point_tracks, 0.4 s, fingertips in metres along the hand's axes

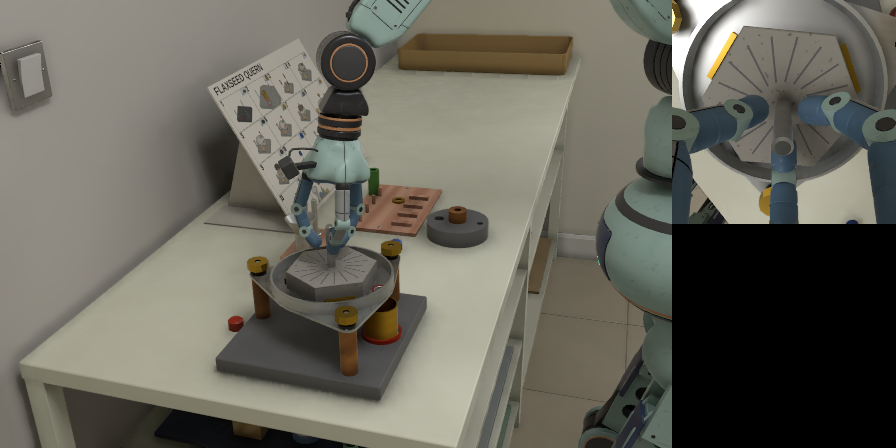R -9 23 1109, -8 95 29, -27 -30 92, 23, tips 0 -20 146, 16 10 146, -17 10 146. Base. Camera 647, -5 -91 -41
0: (335.8, 156.3, 1.074)
1: (332.6, 244.3, 1.089)
2: (324.7, 234.5, 1.128)
3 thumb: (0.000, -0.020, 0.146)
4 index: (0.016, 0.010, 0.146)
5 middle: (-0.017, 0.010, 0.146)
base: (0.000, 0.000, 0.000)

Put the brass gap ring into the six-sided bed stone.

0: (335.1, 141.5, 1.065)
1: (332.2, 230.7, 1.079)
2: (323.9, 220.8, 1.121)
3 thumb: (0.000, -0.021, 0.146)
4 index: (0.018, 0.010, 0.146)
5 middle: (-0.018, 0.011, 0.146)
